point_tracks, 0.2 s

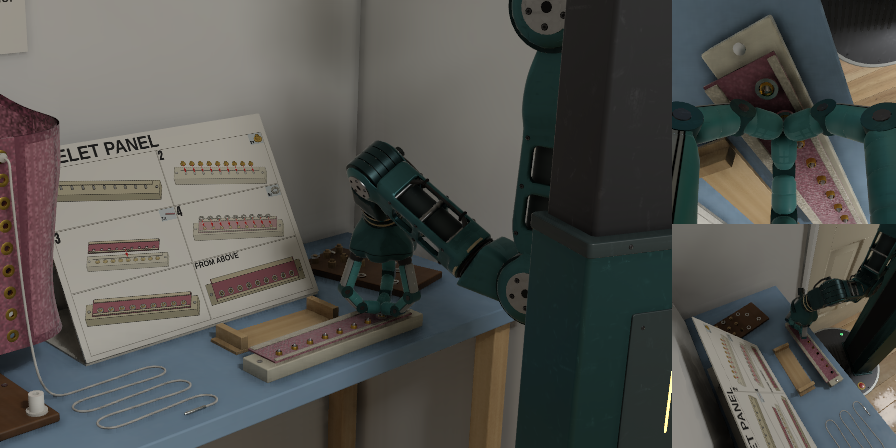R 65 131 1620, -2 95 30, -22 29 -93, 3, tips 0 -10 134, 8 5 133, -8 5 134. Base. Camera 1391, 3 -95 -30
0: (382.8, 234.4, 1.584)
1: (381.4, 310.5, 1.630)
2: (378.6, 316.1, 1.609)
3: (0.000, -0.010, 0.134)
4: (0.008, 0.005, 0.133)
5: (-0.008, 0.005, 0.134)
base: (0.000, 0.000, 0.000)

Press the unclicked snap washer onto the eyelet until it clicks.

0: (382.8, 235.1, 1.584)
1: (381.2, 311.5, 1.629)
2: (378.7, 316.5, 1.611)
3: (0.000, -0.006, 0.132)
4: (0.001, 0.001, 0.130)
5: (-0.002, 0.001, 0.130)
